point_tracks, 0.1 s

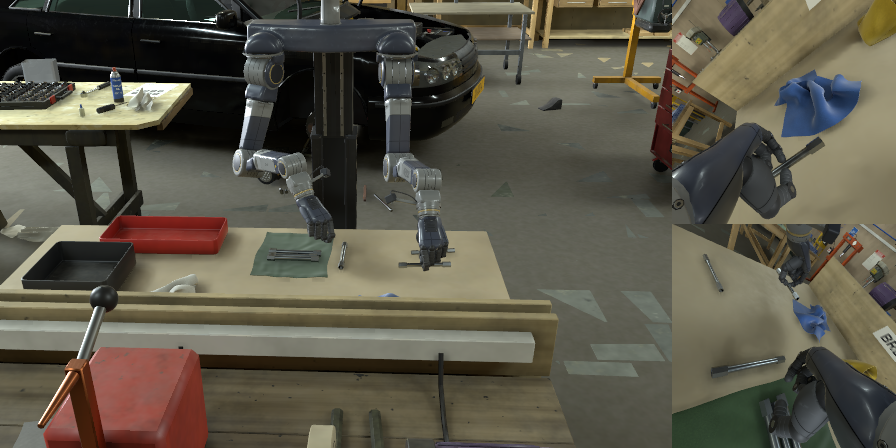R -44 51 1934, 0 90 43, 62 33 -71, 16, tips 17 24 106, 17 67 107, 6 43 73, -10 40 65, -21 39 59. L 238 118 1772, 1 90 43, -4 -43 90, 3, tips 18 -34 106, 18 -58 108, 6 -45 63, -10 -43 56, -22 -42 51. Base. Camera 1744, -1 -90 -43
0: (319.3, 202.7, 1.883)
1: (316.3, 238.1, 1.947)
2: (323.7, 242.4, 1.922)
3: (0.017, 0.024, 0.106)
4: (0.017, 0.067, 0.107)
5: (0.006, 0.043, 0.073)
6: (-0.010, 0.040, 0.065)
7: (-0.021, 0.039, 0.059)
10: (425.8, 226.8, 1.720)
11: (422.9, 265.0, 1.782)
12: (424.3, 269.1, 1.762)
13: (0.018, -0.034, 0.106)
14: (0.018, -0.058, 0.108)
15: (0.006, -0.045, 0.063)
16: (-0.010, -0.043, 0.056)
17: (-0.022, -0.042, 0.051)
base: (0.000, 0.000, 0.000)

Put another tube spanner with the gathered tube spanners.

0: (323.4, 202.8, 1.882)
1: (319.6, 238.5, 1.943)
2: (328.2, 242.1, 1.922)
3: (0.018, 0.026, 0.106)
4: (0.017, 0.067, 0.108)
5: (0.006, 0.043, 0.074)
6: (-0.010, 0.040, 0.066)
10: (425.8, 226.8, 1.720)
11: (423.0, 265.2, 1.781)
12: (424.2, 268.8, 1.763)
13: (0.018, -0.039, 0.104)
14: (0.019, -0.052, 0.105)
17: (-0.021, -0.041, 0.052)
